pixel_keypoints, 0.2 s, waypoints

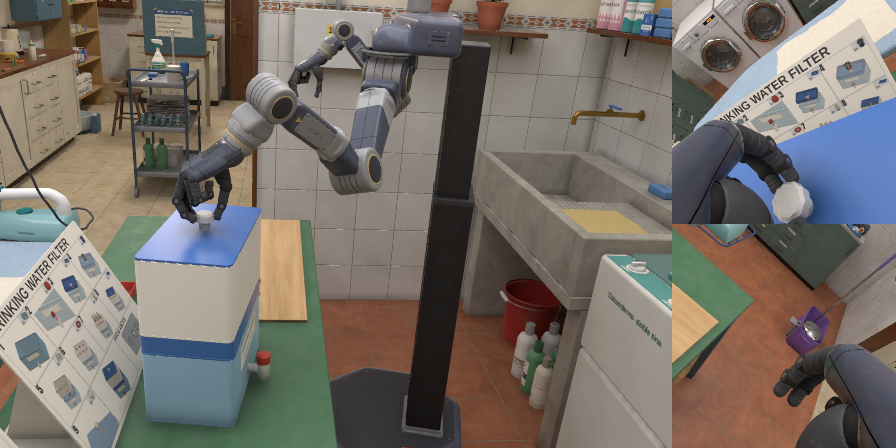R -99 -437 2008, -6 93 37, -98 1 -19, 53, tips 15 13 124, 24 81 126, 7 81 125, -10 40 66, -21 39 59. L -232 -19 1064, -5 93 37, 97 -4 23, 27, tips 15 -26 124, 24 -68 125, 6 -68 125, -10 -40 58, -21 -40 53. Base. Camera 740, 6 -93 -37

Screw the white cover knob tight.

R471249500479305500461304500t500500500i501500500m500500500r500500500l500500500 L367384500377483495360481505t500483495i498509497m500507498r500499499l500499499 B500500500
